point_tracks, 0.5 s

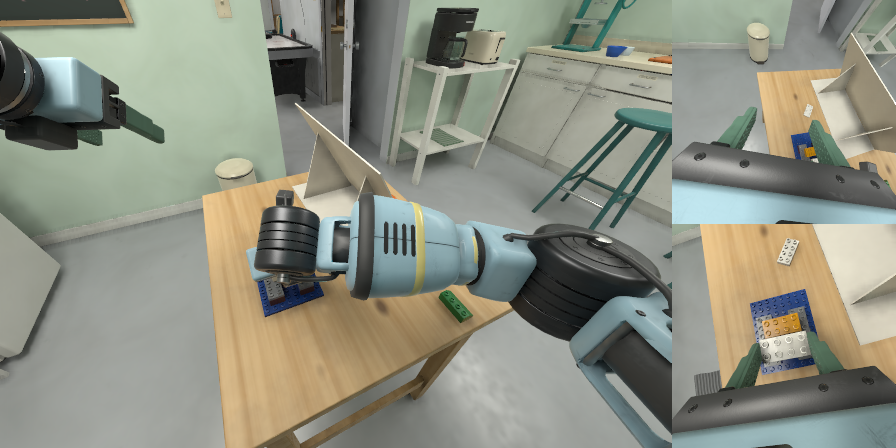R -98 78 488, -20 27 94, 93 -25 27, 62. L -286 -120 337, -3 1 100, 100 -5 3, 74. Base. Camera 479, 0 -74 -67
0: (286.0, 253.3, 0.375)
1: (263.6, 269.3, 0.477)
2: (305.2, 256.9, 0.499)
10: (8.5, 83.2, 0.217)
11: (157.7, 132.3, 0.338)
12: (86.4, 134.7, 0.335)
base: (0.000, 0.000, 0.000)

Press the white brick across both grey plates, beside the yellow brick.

0: (287.0, 257.2, 0.381)
1: (267.1, 271.5, 0.484)
2: (303.4, 260.6, 0.503)
10: (10.5, 83.3, 0.218)
11: (158.6, 132.4, 0.339)
12: (87.5, 134.7, 0.336)
